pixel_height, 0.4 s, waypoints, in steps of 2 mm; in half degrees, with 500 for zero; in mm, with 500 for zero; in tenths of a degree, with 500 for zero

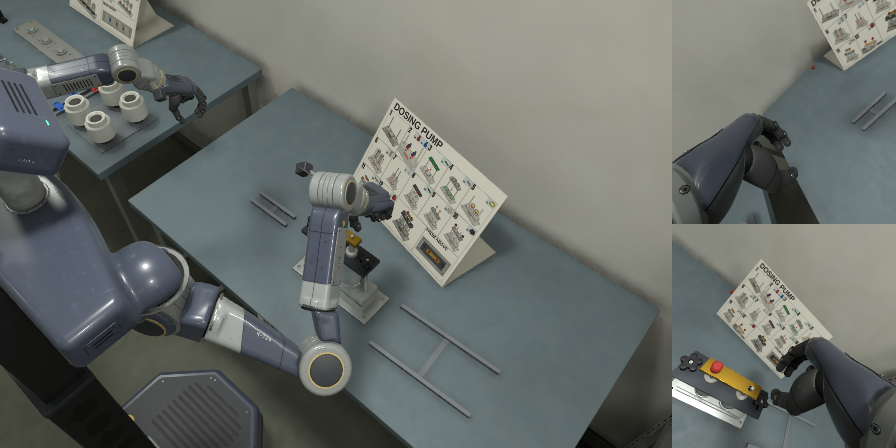R 57 954 738, 0 100 1, 67 0 74, 27, tips 15 26 124, 24 68 126, 6 68 125, -10 40 66, -21 40 59. L -390 1014 1138, 0 100 0, -79 0 -61, 32, tips 15 -23 124, 23 -70 125, 6 -71 125, -10 -40 66, -21 -39 59. Base. Camera 2123, 0 79 61, 100 0 0

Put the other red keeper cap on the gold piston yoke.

R363219585500500500500t500500500i500500500m500500500r500500500l500500500 L189114554500500500501t501500499i500500500m500500500r500500500l500500500 B551488438
